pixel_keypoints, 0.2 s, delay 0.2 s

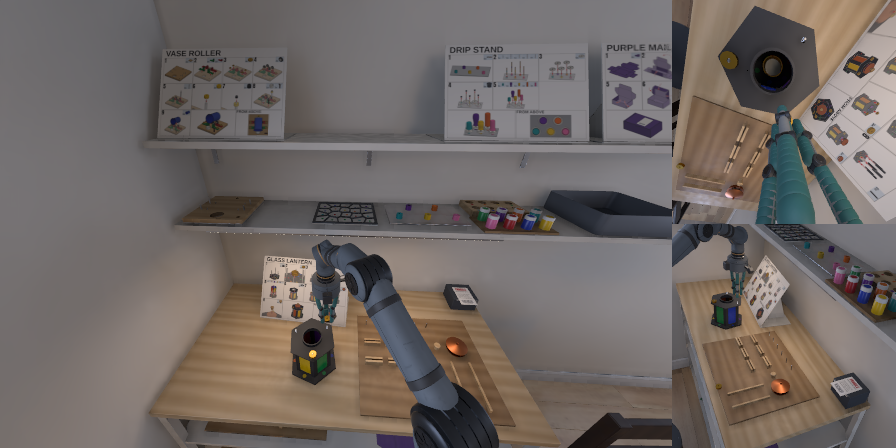R -35 359 861, 0 88 47, -91 -19 36, 24. Base. Camera 918, 0 -88 -47

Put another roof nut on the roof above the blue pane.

R489610514494646515486641510
